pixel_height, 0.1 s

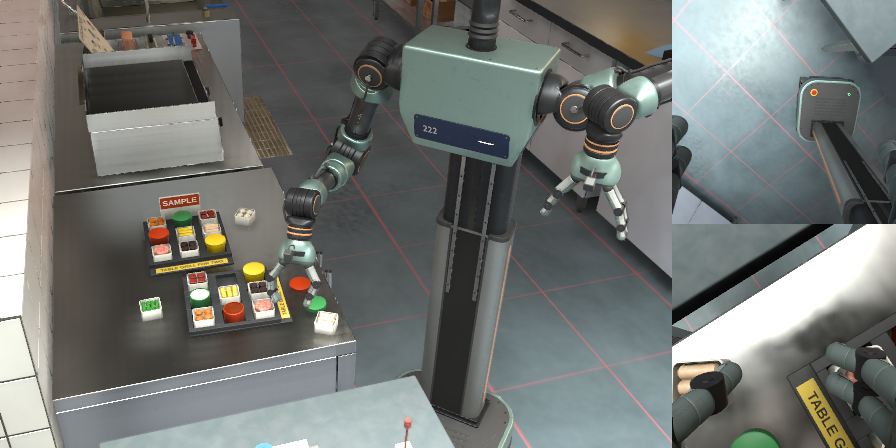R -87 1143 1422, -11 90 -43, -97 0 23, 58, tips 0 -38 146, 12 37 147, -12 37 146. L 495 784 1232, 0 100 0, -88 0 47, 126, tips 0 75 145, 12 -74 147, -12 -74 147. Base. Camera 1226, 1 55 84, 100 -2 0

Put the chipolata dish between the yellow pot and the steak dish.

R312300080505498499501t500500500i500500500m500500500 L583219442500500500500 B500500500
